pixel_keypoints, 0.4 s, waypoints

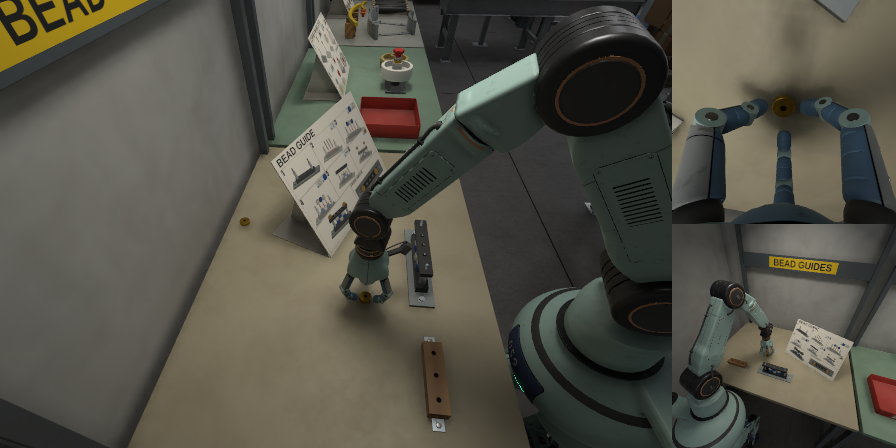R 69 157 777, 1 70 71, -13 71 -69, 42, tips 0 -29 146, 25 15 146, -25 15 147. Base. Camera 703, -1 -70 -71

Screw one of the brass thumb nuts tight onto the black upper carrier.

R531560525528590522526623523t500500500i500500500m500500499
